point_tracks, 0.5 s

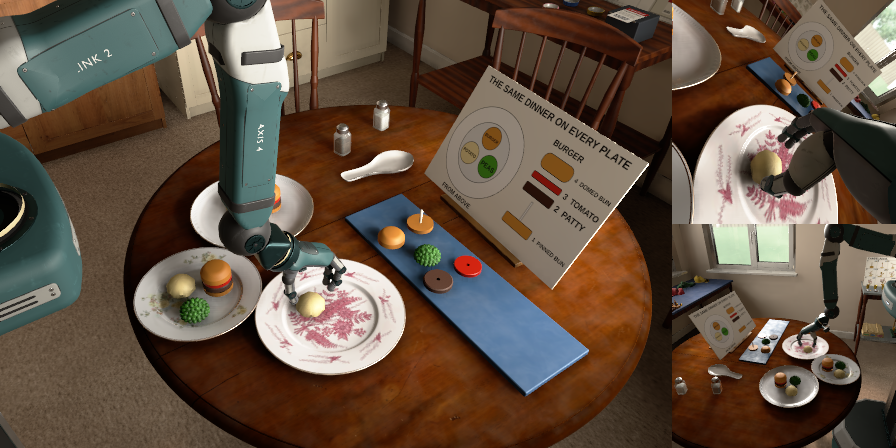R -44 118 1033, 0 75 66, 86 -34 39, 56, tips 15 11 124, 24 82 126, 7 82 126. Base. Camera 817, 0 -76 -65
0: (308.6, 239.4, 0.955)
1: (291.8, 296.9, 1.019)
2: (329.0, 280.7, 1.048)
3: (0.015, 0.011, 0.124)
4: (0.024, 0.082, 0.126)
5: (0.007, 0.082, 0.126)
base: (0.000, 0.000, 0.000)

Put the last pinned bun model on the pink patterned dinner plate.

0: (346.9, 203.0, 0.989)
1: (327.2, 262.1, 1.050)
2: (364.1, 245.1, 1.085)
3: (0.015, 0.008, 0.124)
4: (0.024, 0.086, 0.126)
5: (0.007, 0.085, 0.126)
